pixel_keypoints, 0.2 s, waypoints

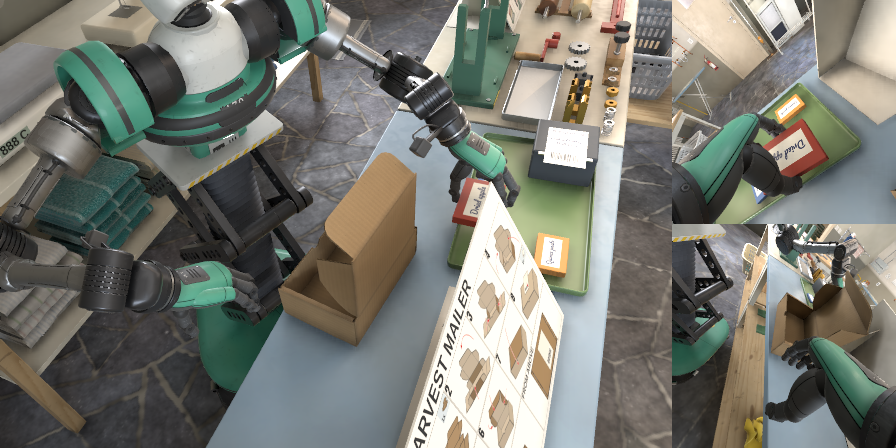R -180 134 805, 8 68 73, 74 -53 41, 70, tips 15 4 124, 21 90 125, 4 89 125, -13 90 122, -28 92 108. L 261 -42 980, 10 69 72, -91 -24 35, 70, tips 16 -8 125, 23 -95 127, 6 -92 125, -10 -41 57, -22 -41 52. Base. Camera 784, -9 -68 -73

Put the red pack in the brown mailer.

R359557501355659499406604502t500500500m500500500r500500500l500500500 L622363519598433515637448519t500485499i500502500m500513499r500500500l500499499 B500500500
